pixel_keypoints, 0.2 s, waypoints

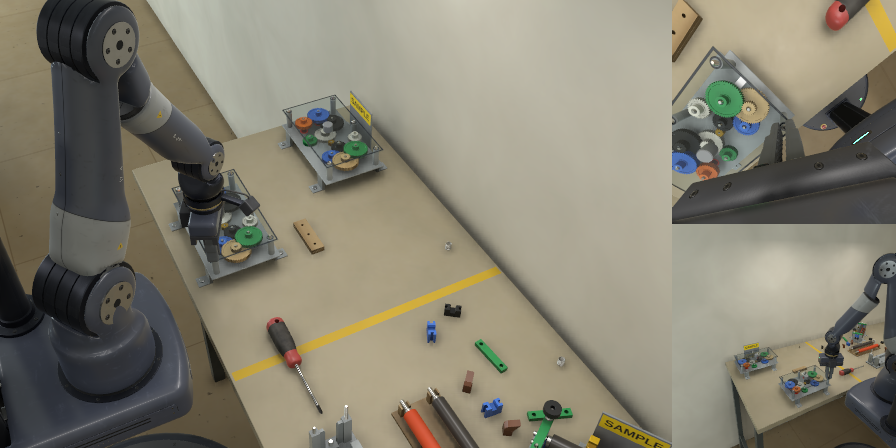R -225 51 1381, 0 72 69, 0 69 -72, 8. Base. Camera 1907, -1 -72 -70

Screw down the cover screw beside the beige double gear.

R369468500380535497374545503 B500500500
